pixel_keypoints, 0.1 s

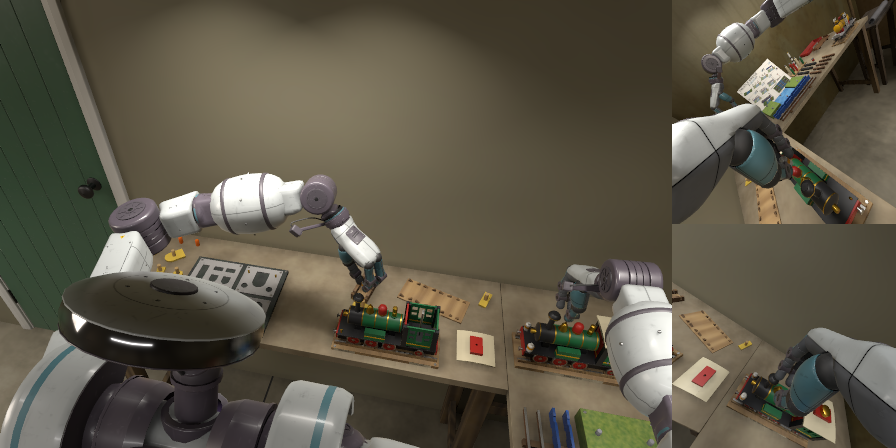R 553 203 1100, 0 77 64, 21 -63 75, 16, tips 21 40 153, 34 76 155, 9 76 155. L 70 143 1164, 15 74 66, -78 -32 53, 5, tips 21 -45 153, 34 -71 154, 9 -70 155. Base. Camera 1115, 1 -77 -64

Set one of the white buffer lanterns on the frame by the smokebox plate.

R747573500731636497728615502t500499500m500500500 L505547505509595501514600503t500491497i499505499m499504498 B500500500
